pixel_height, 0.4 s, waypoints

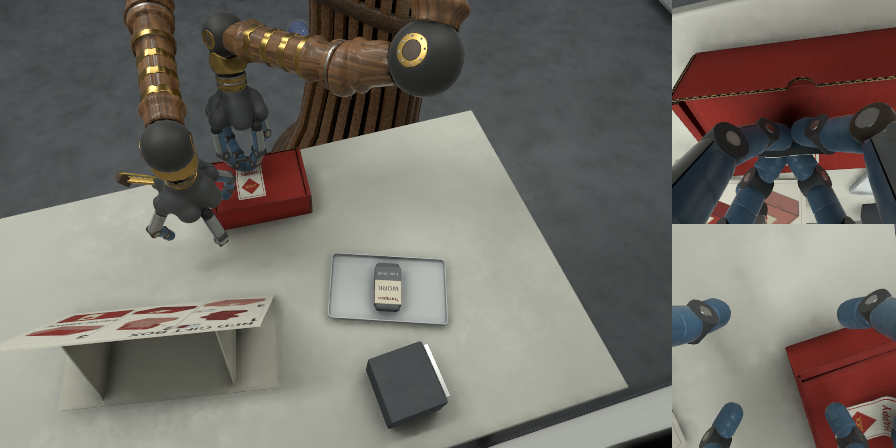R -285 884 521, -9 98 15, 74 -3 67, 120, tips 0 -70 179, 70 0 179, 0 70 179, -69 0 179. L -198 888 654, 3 93 -37, 64 27 72, 12, tips 0 22 175, 8 5 178, 0 -10 175, -11 3 176. Base. Camera 992, 0 87 49, 100 0 0

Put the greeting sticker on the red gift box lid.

R217206102500500499501t500500500i500500500m500500500r500500500 L245162104500500500488t500500499i489495494m503505497r506501496 B500500500
